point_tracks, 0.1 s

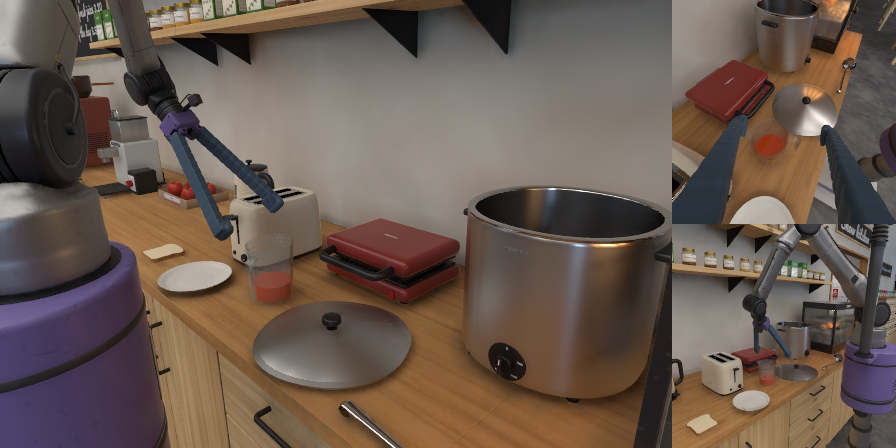R -201 -15 1152, 61 79 -3, -44 32 -84, 181. Camera 568, -4 -95 -32
0: (220.7, 177.3, 1.155)
1: (274.2, 204.7, 1.236)
2: (224.5, 230.6, 1.067)

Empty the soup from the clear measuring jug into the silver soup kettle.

0: (209.6, 183.8, 1.193)
1: (263.7, 207.9, 1.279)
2: (215.7, 234.0, 1.098)
